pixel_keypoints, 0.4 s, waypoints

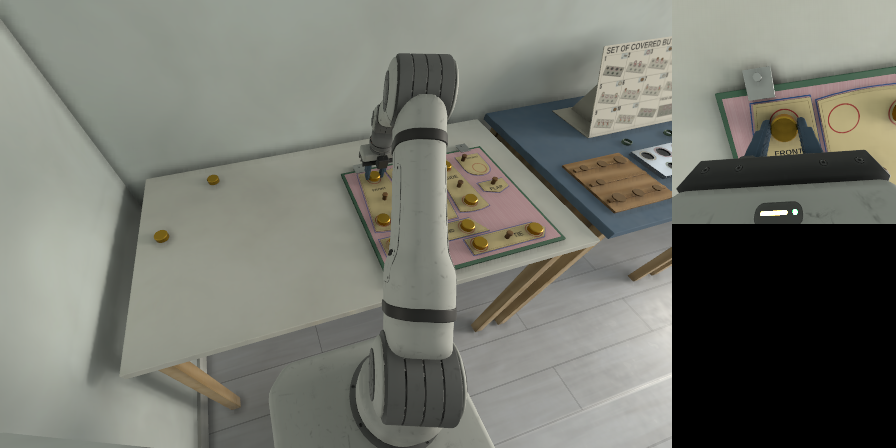R 126 -163 1002, -4 51 86, 97 -17 14, 37. Base. Camera 718, 0 -62 -78

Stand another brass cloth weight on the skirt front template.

R543388506527429504547425506
